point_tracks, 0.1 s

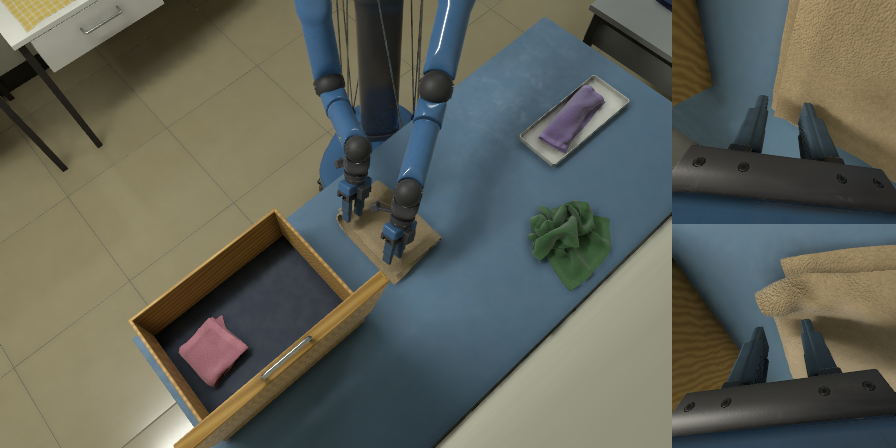R 50 -30 1726, -5 81 59, 73 -37 58, 39. L 165 92 1659, -13 78 61, 72 -35 60, 36. Base. Camera 2425, -7 -43 -90
0: (354.4, 179.3, 1.655)
1: (344.4, 216.7, 1.709)
2: (358.2, 209.8, 1.742)
10: (399.8, 222.4, 1.586)
11: (398.0, 251.1, 1.676)
12: (385.3, 258.5, 1.642)
base: (0.000, 0.000, 0.000)

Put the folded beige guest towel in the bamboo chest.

0: (352.9, 177.3, 1.639)
1: (342.6, 215.2, 1.691)
2: (356.5, 208.4, 1.725)
10: (398.5, 220.5, 1.571)
11: (396.5, 250.0, 1.660)
12: (383.7, 257.3, 1.625)
